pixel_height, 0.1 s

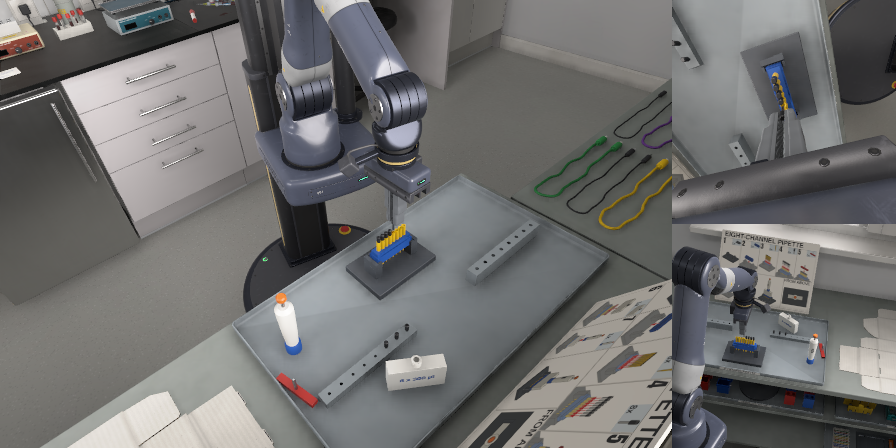R 64 538 598, 0 100 0, -62 0 79, 6. Base. Camera 669, -5 68 73, 100 8 0

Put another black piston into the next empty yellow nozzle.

R394216126500500500494
